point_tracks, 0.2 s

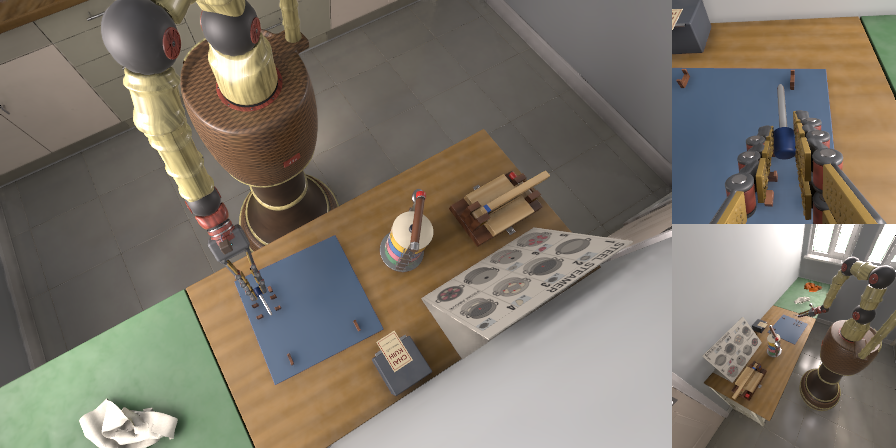R -216 176 1027, 41 85 33, -86 48 -17, 18. Base. Camera 1164, -1 -35 -94
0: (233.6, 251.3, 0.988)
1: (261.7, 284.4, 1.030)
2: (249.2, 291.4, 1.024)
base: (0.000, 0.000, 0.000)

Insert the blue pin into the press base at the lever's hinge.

0: (241.1, 247.6, 0.939)
1: (268.9, 282.2, 0.985)
2: (262.2, 286.6, 0.981)
